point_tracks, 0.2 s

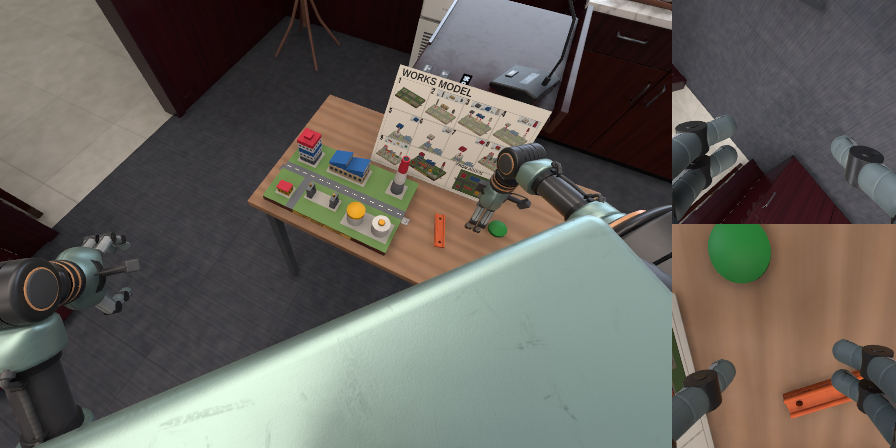R 399 -26 863, 0 47 88, -47 78 -41, 67, tips 0 -43 145, 12 41 146, -12 41 146. L -388 83 549, -18 4 98, 19 98 -1, 66, tips 0 42 145, 12 -41 147, -12 -41 147. Base. Camera 830, 0 -46 -89
0: (495.2, 189.9, 0.757)
1: (479.8, 202.2, 0.881)
2: (471.3, 225.8, 0.846)
3: (0.000, -0.043, 0.145)
4: (0.012, 0.041, 0.146)
5: (-0.012, 0.041, 0.146)
10: (75.3, 278.2, 0.431)
11: (123.8, 292.3, 0.549)
12: (115.2, 245.7, 0.549)
13: (0.000, 0.042, 0.145)
14: (0.012, -0.041, 0.147)
15: (-0.012, -0.041, 0.147)
base: (0.000, 0.000, 0.000)

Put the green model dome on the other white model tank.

0: (515.3, 194.4, 0.767)
1: (497.2, 205.5, 0.891)
2: (489.4, 229.3, 0.856)
10: (75.1, 278.2, 0.431)
11: (123.7, 292.6, 0.549)
12: (115.0, 245.4, 0.549)
13: (0.000, 0.043, 0.145)
14: (0.012, -0.042, 0.147)
15: (-0.012, -0.040, 0.147)
